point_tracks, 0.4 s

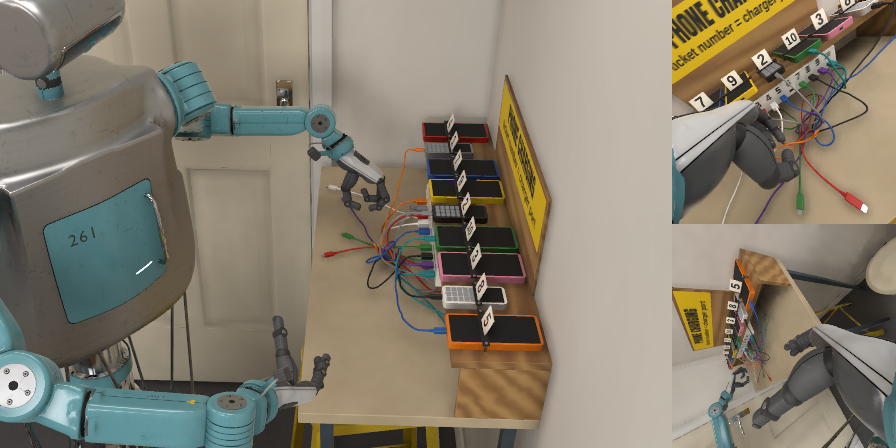R -55 188 1276, 8 -72 69, 58 60 55, 96, tips 15 -12 123, 21 106 124, 4 106 125. L 63 -27 1778, -3 93 35, -99 -7 11, 6, tips 18 -32 106, 18 -62 107, 6 -43 74. Base. Camera 1072, 0 -83 -56
0: (291.3, 408.4, 1.193)
1: (277.4, 322.6, 1.244)
2: (321.7, 360.5, 1.308)
3: (0.015, -0.012, 0.123)
4: (0.021, 0.106, 0.124)
5: (0.004, 0.106, 0.125)
10: (366.1, 158.3, 1.736)
11: (357.8, 210.3, 1.780)
12: (369.6, 211.1, 1.777)
13: (0.018, -0.032, 0.106)
14: (0.018, -0.062, 0.107)
15: (0.006, -0.043, 0.074)
base: (0.000, 0.000, 0.000)

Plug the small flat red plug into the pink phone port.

0: (291.4, 408.5, 1.193)
1: (277.4, 322.6, 1.244)
2: (321.8, 360.5, 1.308)
10: (361.9, 171.8, 1.734)
11: (349.9, 220.1, 1.791)
12: (359.1, 224.2, 1.777)
13: (0.018, -0.032, 0.107)
14: (0.017, -0.063, 0.107)
